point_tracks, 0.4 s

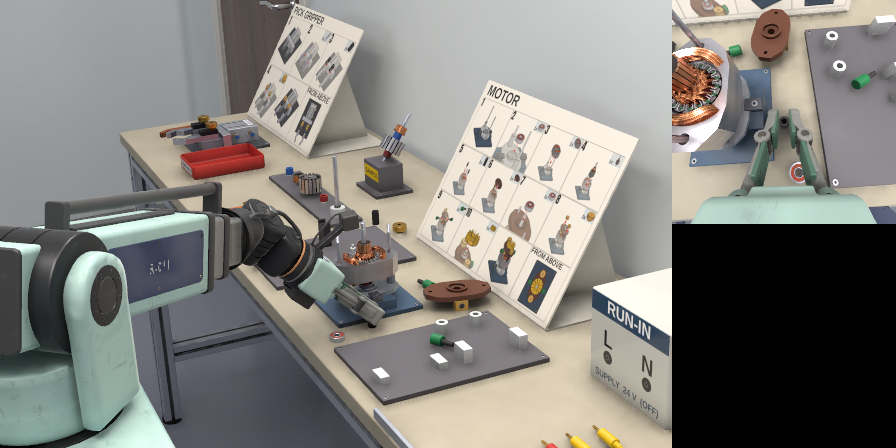R 49 127 1651, 73 51 46, 34 32 -89, 12. Base. Camera 729, -6 -93 -36
0: (308.5, 269.5, 1.596)
1: (364.5, 305.3, 1.665)
2: (372.6, 313.7, 1.637)
base: (0.000, 0.000, 0.000)

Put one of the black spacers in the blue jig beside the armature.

0: (308.1, 263.6, 1.592)
1: (365.7, 301.4, 1.657)
2: (370.7, 306.5, 1.639)
